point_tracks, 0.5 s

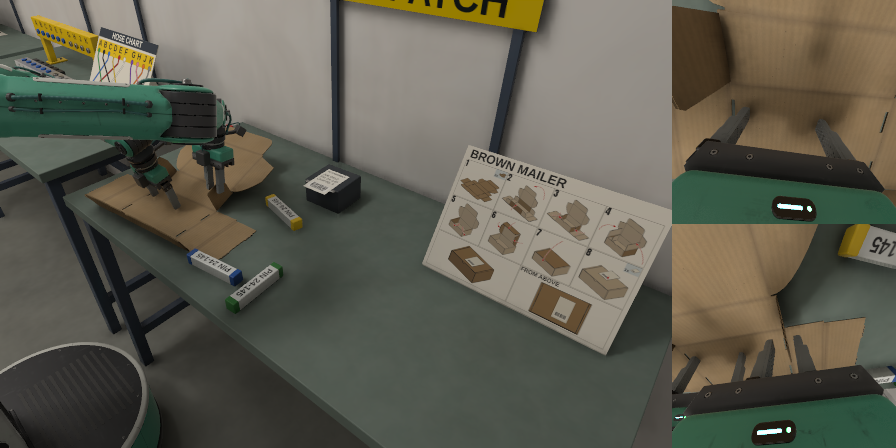R -334 -103 1293, -6 86 50, 83 32 -45, 28. L -498 -76 1363, 14 69 71, 78 37 -51, 98. Base. Camera 758, -1 -81 -59
0: (211.3, 144.4, 1.233)
1: (208.0, 183.1, 1.304)
2: (220.5, 188.2, 1.282)
10: (146.2, 164.9, 1.278)
11: (176.1, 204.1, 1.332)
12: (152.1, 190.3, 1.393)
base: (0.000, 0.000, 0.000)

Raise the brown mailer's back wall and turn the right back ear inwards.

0: (212.1, 145.5, 1.236)
1: (209.3, 184.1, 1.306)
2: (221.0, 188.8, 1.286)
10: (147.0, 168.6, 1.284)
11: (176.4, 207.6, 1.339)
12: (152.5, 193.7, 1.399)
